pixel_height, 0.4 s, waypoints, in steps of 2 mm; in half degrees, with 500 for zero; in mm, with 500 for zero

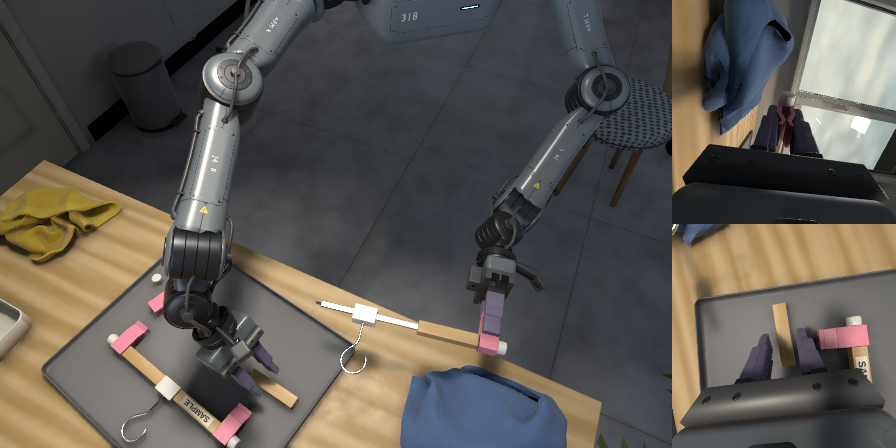R -155 819 289, 43 86 -28, -54 0 -84, 36. L 231 754 339, -27 0 -96, 3 -100 0, 21. Camera 1630, -3 80 60, 100 3 0

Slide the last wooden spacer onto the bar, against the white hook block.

R268384392 L489331439500500501479
